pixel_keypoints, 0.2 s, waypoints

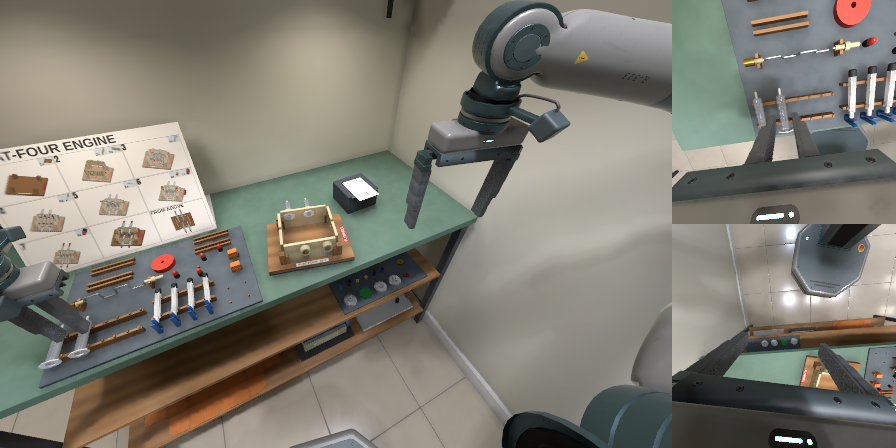R 201 -18 465, 0 73 68, -97 15 -17, 128. L -535 213 509, 0 73 69, 90 -29 31, 29. Base. Head -13 43. Camera 578, 0 -73 -68

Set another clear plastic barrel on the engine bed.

R631394501643475501571493501 L183610501249649500219665499 B500500500
